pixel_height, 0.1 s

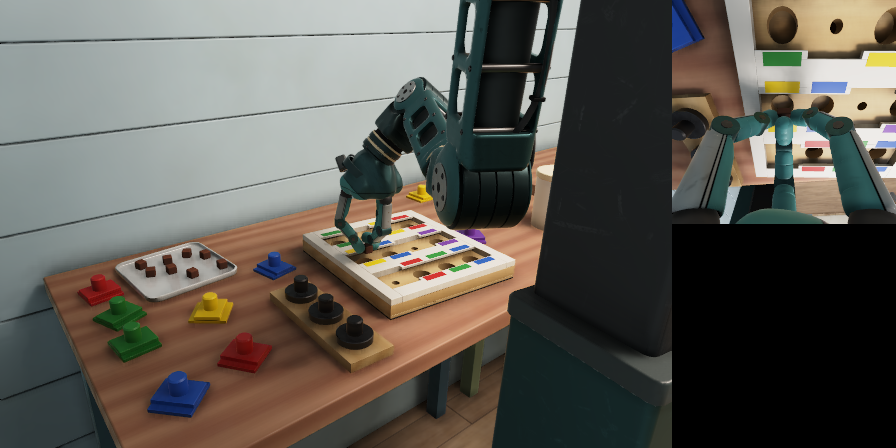R 55 351 780, -1 100 1, 100 1 1, 11, tips 0 -16 152, 14 8 152, 9 -5 135. Base. Camera 411, 0 37 93, 100 0 0

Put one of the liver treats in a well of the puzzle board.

R368244059499500499489t500506498i493496496m500500500 B500500500
